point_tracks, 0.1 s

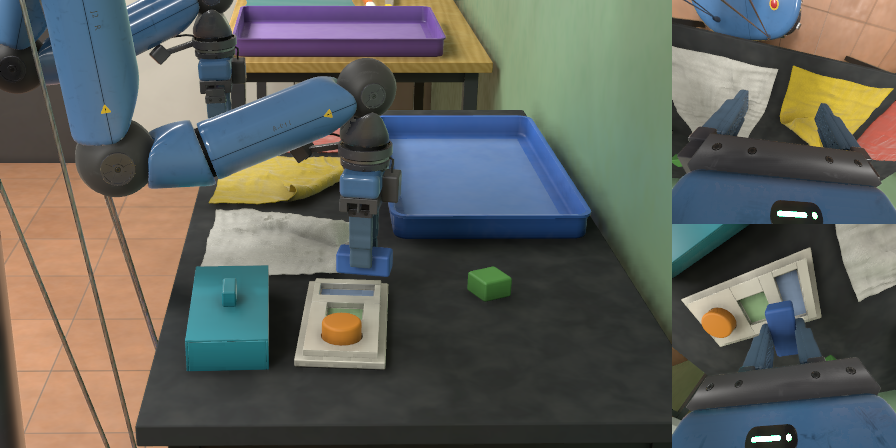R 37 37 1462, 0 93 38, 19 -37 91, 33. L -186 -154 1787, 3 92 38, -4 -38 92, 94. Base. Camera 673, 1 -93 -38
0: (364.1, 165.4, 1.417)
1: (359.4, 258.8, 1.438)
2: (366.1, 243.3, 1.486)
10: (214.6, 55.6, 1.741)
11: (222.3, 117.9, 1.839)
12: (218.0, 139.2, 1.734)
base: (0.000, 0.000, 0.000)

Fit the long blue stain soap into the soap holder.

0: (349.9, 174.4, 1.441)
1: (347.5, 264.6, 1.468)
2: (349.1, 251.5, 1.507)
